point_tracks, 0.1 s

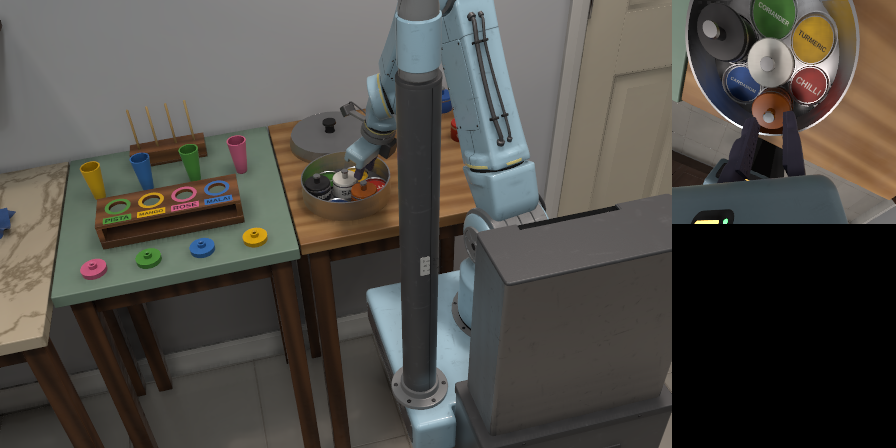R 68 -123 1480, -16 64 75, 60 -54 59, 28. Base. Camera 1798, -8 -77 -63
0: (379.4, 122.0, 1.389)
1: (360.7, 170.3, 1.465)
2: (373.9, 158.9, 1.494)
base: (0.000, 0.000, 0.000)

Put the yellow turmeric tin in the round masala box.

0: (389.4, 106.4, 1.406)
1: (369.9, 153.8, 1.485)
2: (384.1, 143.4, 1.512)
